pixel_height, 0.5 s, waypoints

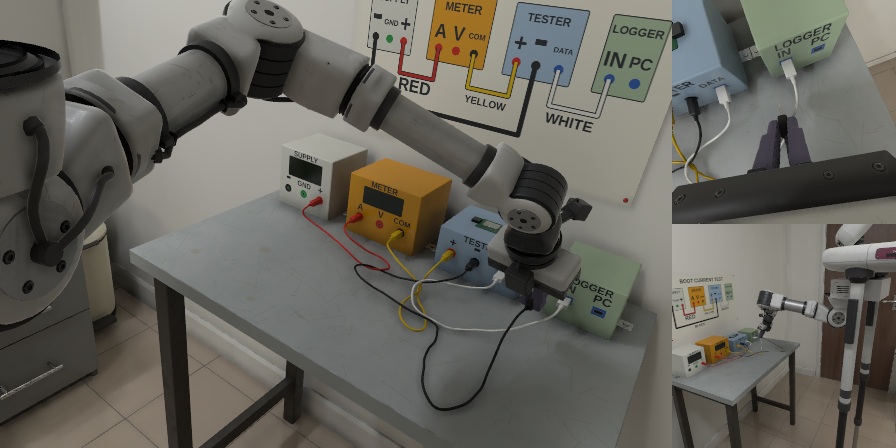R 331 423 632, 35 87 35, 71 0 -71, 11. Base. Camera 500, 4 46 89, 100 -9 0

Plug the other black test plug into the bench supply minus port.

R416243083500495500489 B500500500
